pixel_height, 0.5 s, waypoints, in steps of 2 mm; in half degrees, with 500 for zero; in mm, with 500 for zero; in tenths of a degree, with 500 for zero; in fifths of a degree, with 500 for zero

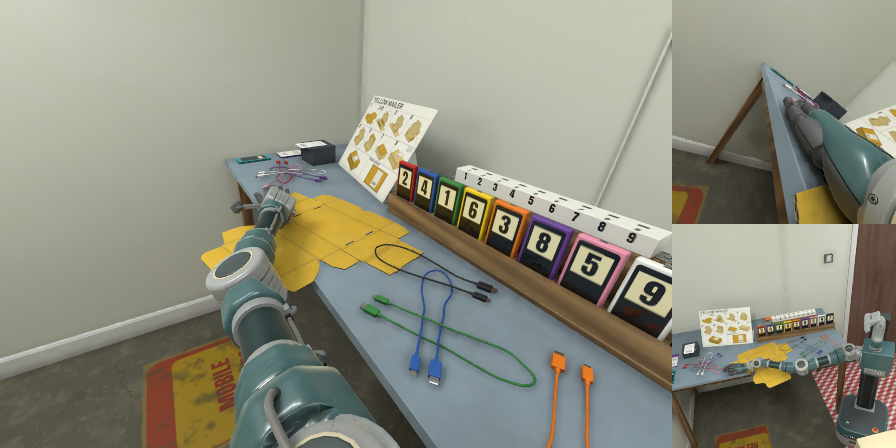R -203 441 870, -13 88 45, -19 -47 86, 30, tips 55 104 75, 26 143 97, 5 153 102, -18 144 97, -40 123 85. Base. Head -84 28. Camera 1189, 0 47 88, 100 0 0

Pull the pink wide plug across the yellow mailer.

R271217376493501501498i500500500m499495505r501500500l500500500 B500500500 E501500
